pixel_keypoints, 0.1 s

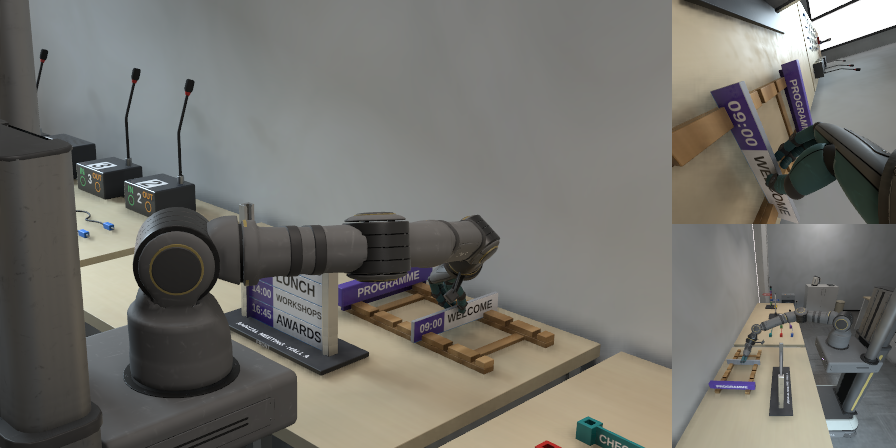R 213 146 1702, 36 75 56, -63 -25 73, 16, tips 13 25 104, 20 54 105, 5 54 105. Base. Camera 698, 1 -95 -30

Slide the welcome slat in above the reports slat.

R598560503623636505612628501t500504500i500495500m500496500 B500500500
